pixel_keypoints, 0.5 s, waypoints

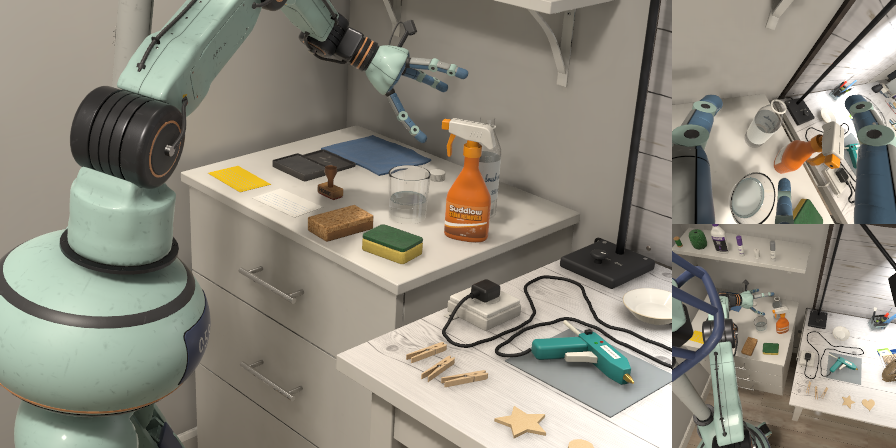R 195 -234 2090, 87 49 11, -11 39 -91, 142, tips 0 -82 146, 71 41 147, -70 41 147. Camera 870, 2 -91 -41

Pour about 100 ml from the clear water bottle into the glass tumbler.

R538244497595276497592312496t500499500i500500500m500500500
